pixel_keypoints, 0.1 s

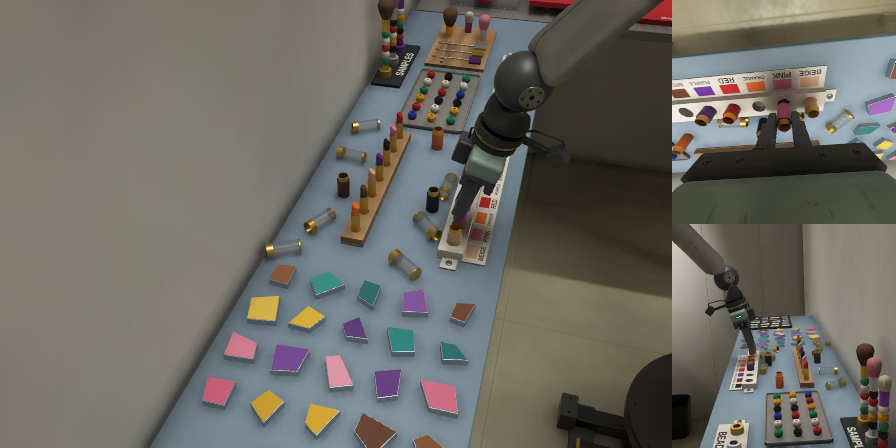R 192 -30 1008, -23 69 69, -32 62 -72, 20. Base. Camera 689, -3 -77 -64

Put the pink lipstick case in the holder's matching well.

R654381502624465495622477508 B500500500
